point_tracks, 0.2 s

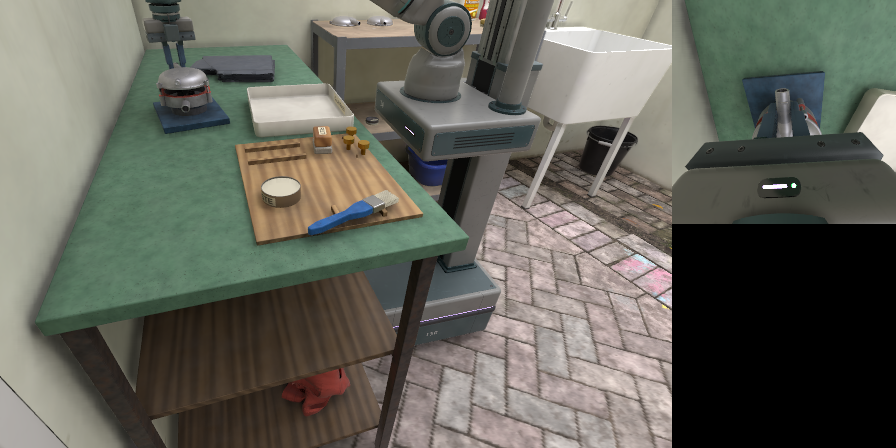R -422 -411 978, -4 80 60, 88 -26 40, 18. Base. Camera 1195, 3 -80 -60
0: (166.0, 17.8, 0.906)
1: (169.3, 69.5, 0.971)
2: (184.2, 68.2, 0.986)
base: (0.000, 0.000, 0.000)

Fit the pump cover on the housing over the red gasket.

0: (165.9, 18.2, 0.907)
1: (172.9, 69.6, 0.975)
2: (180.8, 68.9, 0.983)
